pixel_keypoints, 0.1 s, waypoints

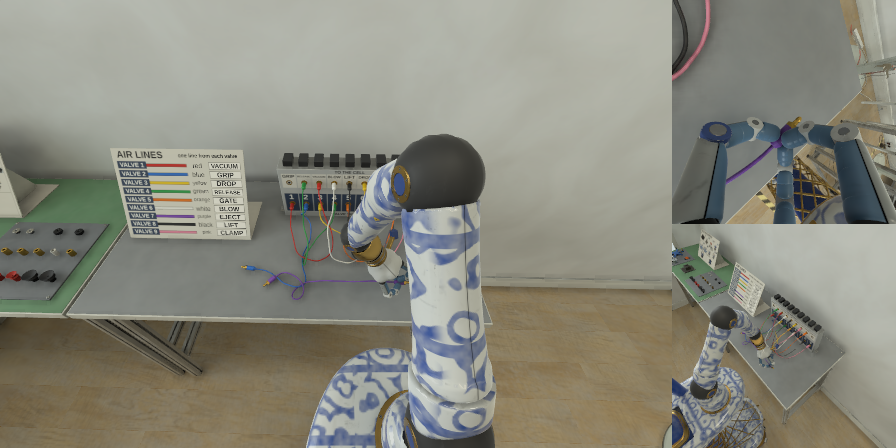R 182 164 774, 54 55 64, 44 46 -77, 7, tips 0 -14 133, 5 3 127, -11 8 133. Base. Head 0 48. Camera 1594, 0 -67 -74

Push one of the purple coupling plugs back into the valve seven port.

R569555497583582492588588500t500505497i502502504m507494494 B500500500 E497500
